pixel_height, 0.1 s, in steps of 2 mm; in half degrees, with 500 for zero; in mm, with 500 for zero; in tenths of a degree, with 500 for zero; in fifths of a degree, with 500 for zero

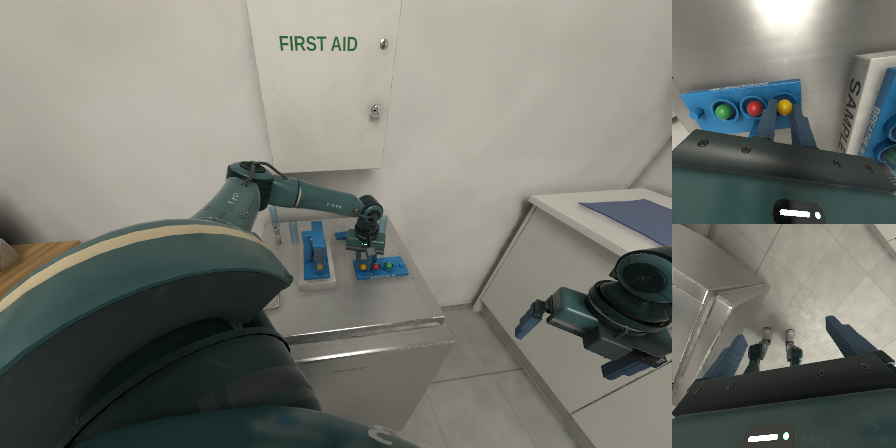R 395 405 191, 5 100 6, 84 -1 -55, 110. L 88 521 507, 0 100 0, -98 0 22, 20. Base. Head 51 36. Camera 1411, 0 58 81, 100 0 0

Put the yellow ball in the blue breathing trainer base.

L363263445500500500515
